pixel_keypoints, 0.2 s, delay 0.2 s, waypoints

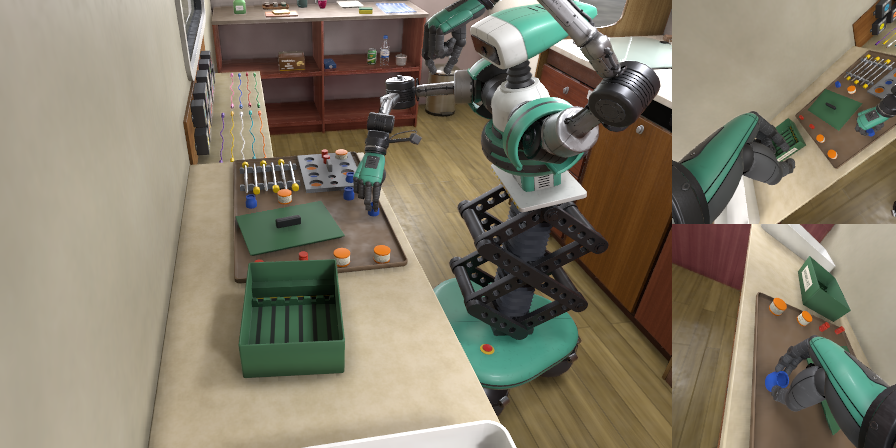R 105 -56 1440, 1 84 54, -31 51 -80, 20, tips 15 28 125, 24 62 126, 7 64 126, -10 40 65, -21 40 59. L 207 -311 1033, 0 84 54, 100 -2 4, 5, tips 15 -32 124, 16 -60 125, 6 -44 75, -10 -40 66, -21 -39 60. Base. Camera 779, 0 -84 -54

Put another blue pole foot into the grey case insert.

R532370519532426513530432522t501513496i499494498m499492497r500500496l501501496 L609169500610265500594265500t500500500i500499500m500500501r500500500l500500500
